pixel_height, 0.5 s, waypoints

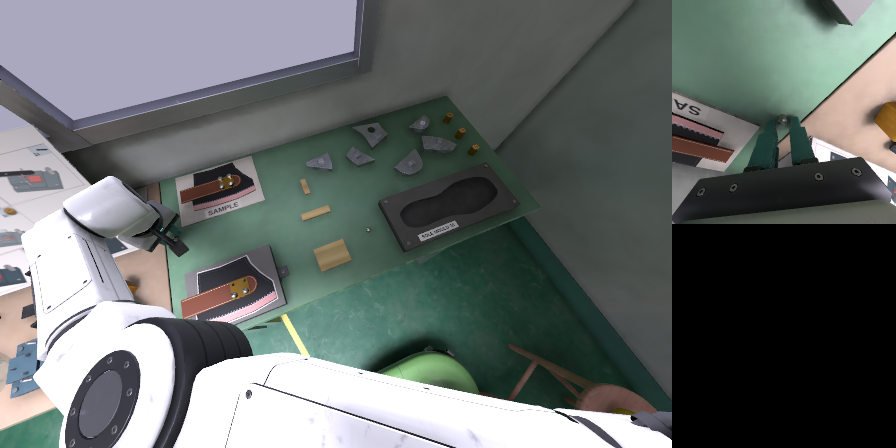R -420 531 193, -29 95 12, -39 0 -92, 20. Base. Head -22 67. Camera 552, 0 92 39, 100 0 0

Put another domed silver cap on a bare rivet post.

R169235018500500500480 B500500500 E500500
